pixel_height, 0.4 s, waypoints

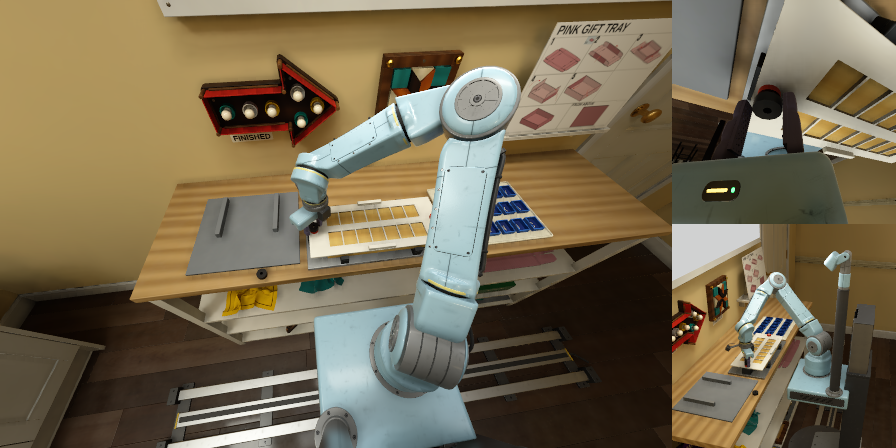R -54 538 403, 0 100 0, 70 -1 71, 38. Base. Camera 613, 0 80 60, 100 0 0

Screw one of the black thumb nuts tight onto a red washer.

R316222075500485500462 B500500500
